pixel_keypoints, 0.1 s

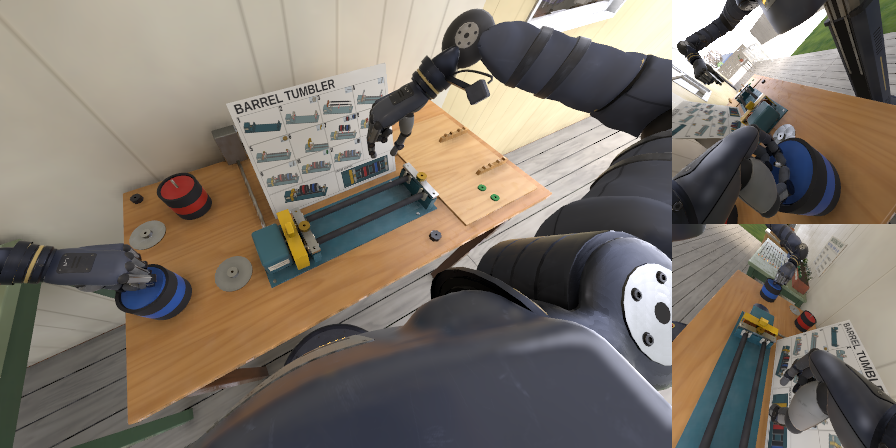R 108 -164 507, 0 52 85, -99 14 -8, 17, tips 15 24 125, 16 69 126, 7 43 74, -9 40 66, -21 39 59. L -394 128 461, 8 48 88, -98 20 -2, 0, tips 18 -39 106, 19 -55 107, 7 -45 63, -10 -43 56, -22 -42 51. Base. Camera 1387, 0 -52 -85

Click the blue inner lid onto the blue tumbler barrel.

R559312500557389501538392500t500499500i500500500m500500500r500500500l500500499 L243566490302593493312590493t501493497i501504498m500500500r500501500l500500500 B500500500
